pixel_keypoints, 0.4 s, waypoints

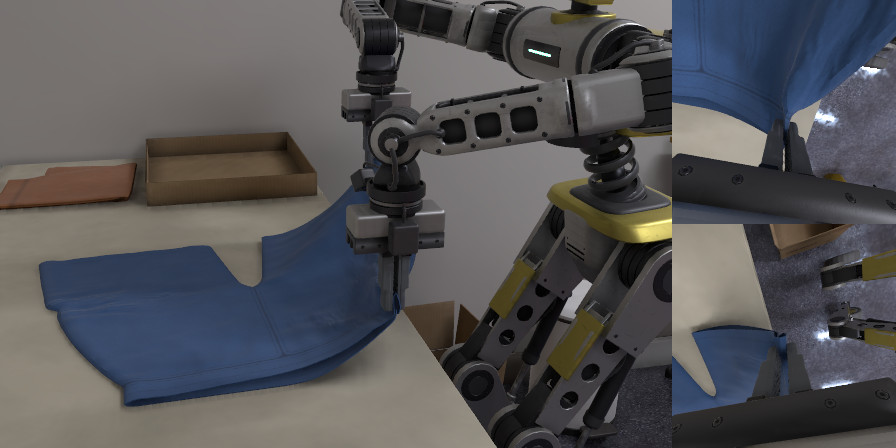R 68 -112 1375, 0 94 34, 97 -7 21, 10. L 71 93 985, 0 94 34, 98 -7 20, 5. Base. Camera 1291, 0 -94 -34

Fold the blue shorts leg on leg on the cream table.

R557289502548392503562391502 L587465507591599506576601507 B500500500
